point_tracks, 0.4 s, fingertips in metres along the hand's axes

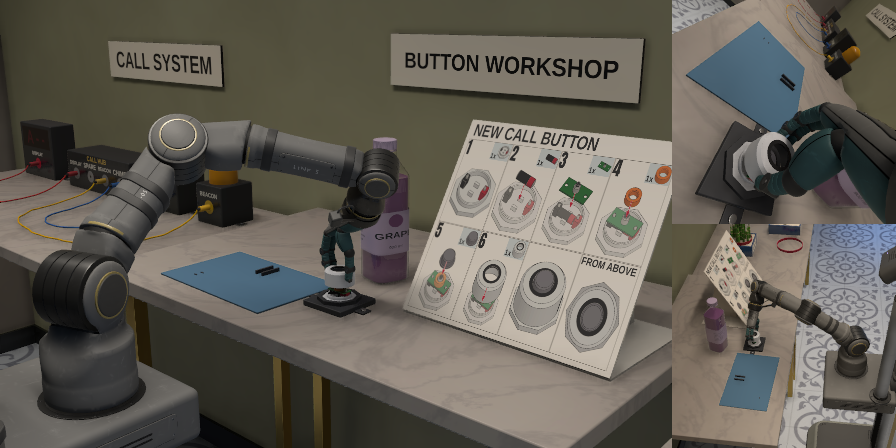R 6 81 1411, 2 96 26, -50 -22 84, 46, tips 13 9 105, 20 67 105, 5 67 105. Base. Camera 513, -1 -96 -26
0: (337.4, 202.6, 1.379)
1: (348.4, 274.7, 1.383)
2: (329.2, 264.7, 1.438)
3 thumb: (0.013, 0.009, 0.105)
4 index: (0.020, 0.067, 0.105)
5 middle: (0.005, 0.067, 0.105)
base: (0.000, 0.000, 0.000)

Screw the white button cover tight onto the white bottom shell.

0: (337.2, 206.6, 1.382)
1: (345.9, 277.5, 1.392)
2: (331.1, 269.6, 1.434)
3 thumb: (0.014, 0.034, 0.100)
4 index: (0.019, 0.055, 0.103)
5 middle: (0.005, 0.053, 0.102)
base: (0.000, 0.000, 0.001)
